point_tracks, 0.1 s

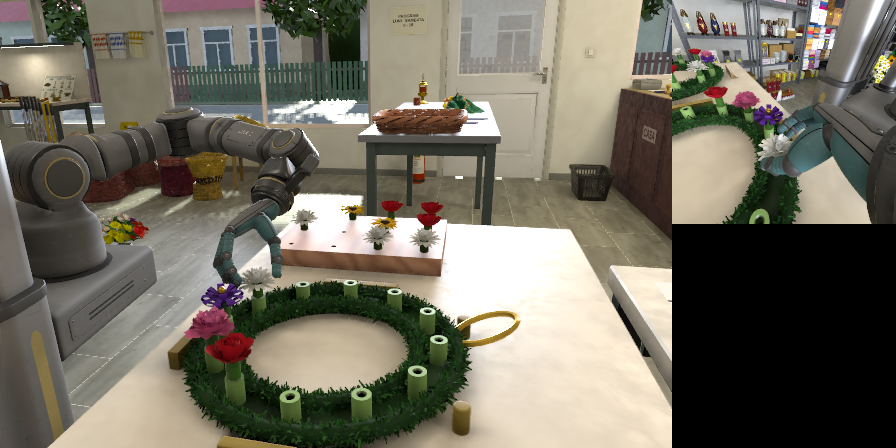R -109 68 693, 27 90 -33, -92 14 -37, 41, tips 16 12 105, 20 66 105, 5 67 105. Base. Camera 317, -3 -95 -31
0: (236.7, 195.2, 0.733)
1: (276.6, 269.2, 0.704)
2: (232.7, 277.2, 0.682)
3: (0.016, 0.012, 0.105)
4: (0.020, 0.066, 0.105)
5: (0.005, 0.067, 0.105)
base: (0.000, 0.000, 0.000)

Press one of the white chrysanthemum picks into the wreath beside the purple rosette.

0: (237.1, 197.4, 0.733)
1: (272.2, 272.5, 0.703)
2: (238.5, 278.8, 0.685)
3: (0.015, 0.047, 0.094)
4: (0.017, 0.044, 0.100)
5: (0.004, 0.052, 0.102)
